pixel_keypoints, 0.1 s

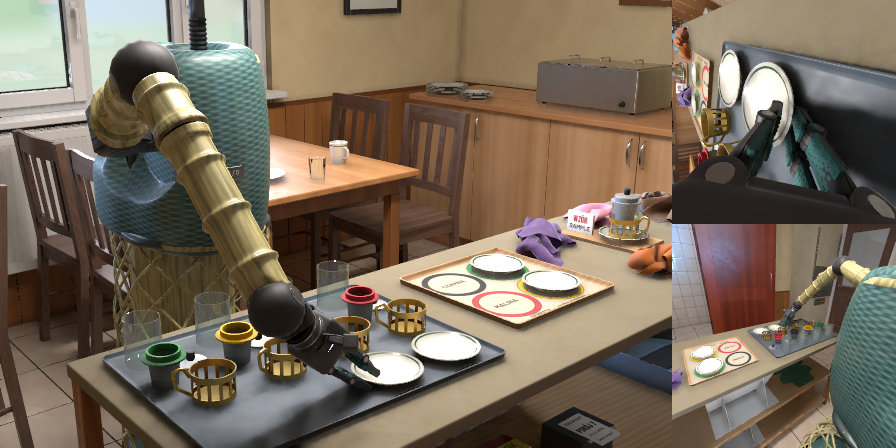R 40 252 1390, 57 53 63, -54 82 -21, 16. Base. Camera 669, -1 -96 -29

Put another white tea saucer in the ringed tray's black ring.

R483672501
